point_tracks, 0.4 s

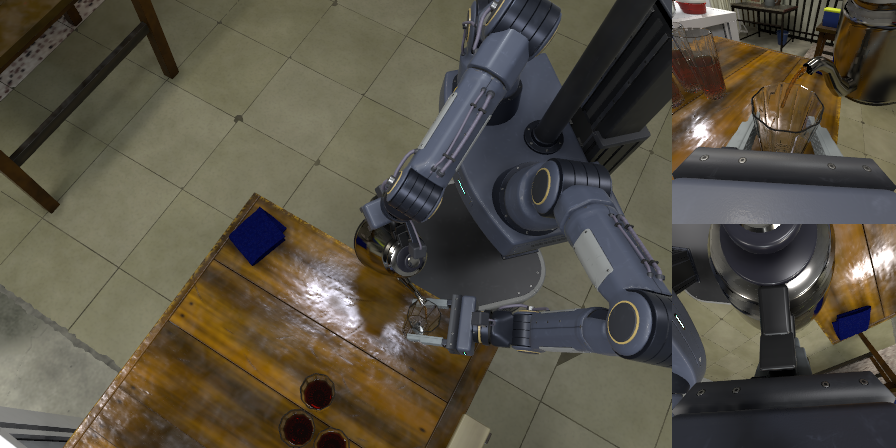R 91 -21 1073, -15 11 98, -90 39 -18, 17. L 167 200 1127, -91 -3 41, 20 -90 38, 63. Camera 1968, 1 -39 -92
0: (396.6, 203.6, 0.955)
1: (389.0, 208.6, 1.076)
2: (372.5, 215.9, 1.069)
10: (473.8, 325.2, 1.078)
11: (418.0, 299.8, 1.143)
12: (412.1, 338.7, 1.111)

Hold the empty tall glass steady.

0: (401.0, 206.3, 0.936)
1: (387.3, 208.8, 1.056)
2: (378.2, 212.8, 1.052)
10: (473.5, 325.1, 1.078)
11: (417.6, 300.6, 1.143)
12: (412.0, 338.1, 1.112)
